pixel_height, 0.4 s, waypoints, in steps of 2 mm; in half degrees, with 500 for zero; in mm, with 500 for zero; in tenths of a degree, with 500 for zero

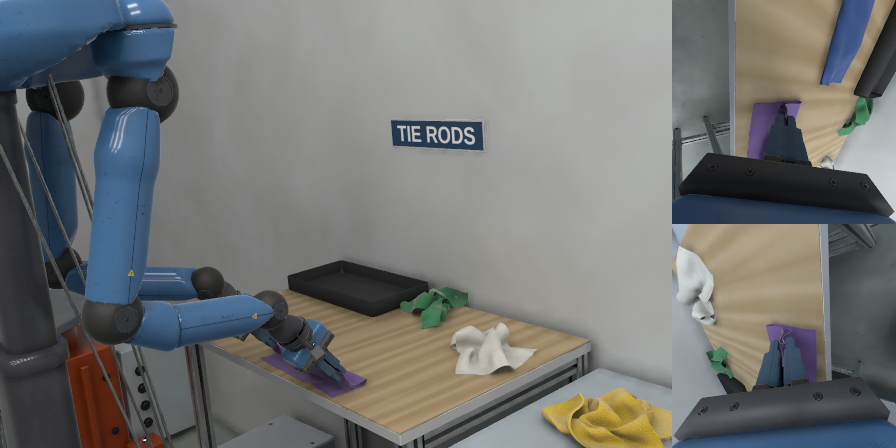R -60 640 1499, 50 78 38, -62 63 -47, 8. L -213 639 1712, 50 78 38, 61 -63 48, 3. Base. Camera 1544, -2 22 98, 100 9 0

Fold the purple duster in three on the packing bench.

R330382442506500493499 L266348443506500492497 B500500500
